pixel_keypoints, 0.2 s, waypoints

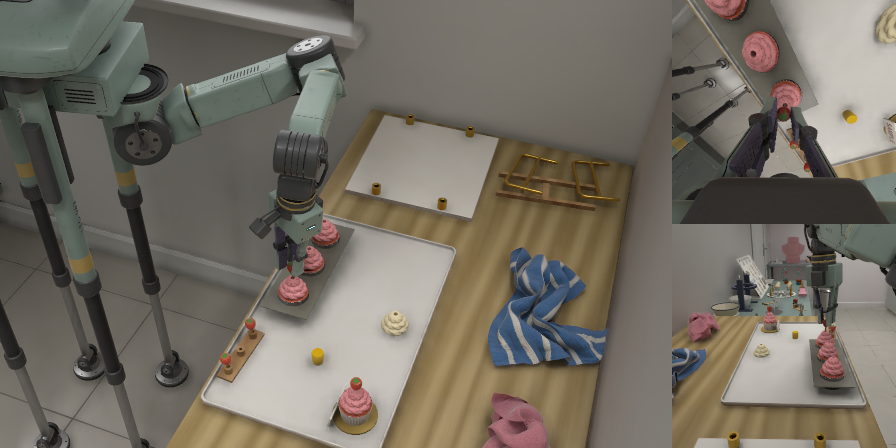R -76 66 1411, -7 70 71, 63 58 -51, 17. Camera 1940, 0 -74 -68

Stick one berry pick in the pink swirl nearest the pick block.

R459488505451552503461568505
